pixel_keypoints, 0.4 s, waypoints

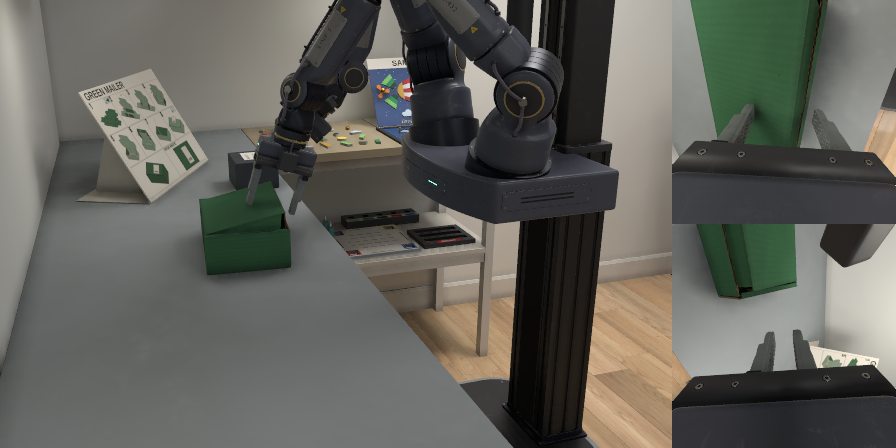R -135 -166 1600, -74 67 5, -64 -67 -38, 22. L -125 -41 1455, -29 92 25, 93 22 28, 75. Base. Camera 530, -2 -95 -33

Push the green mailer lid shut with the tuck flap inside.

R477327500 L447391502460484503413475505
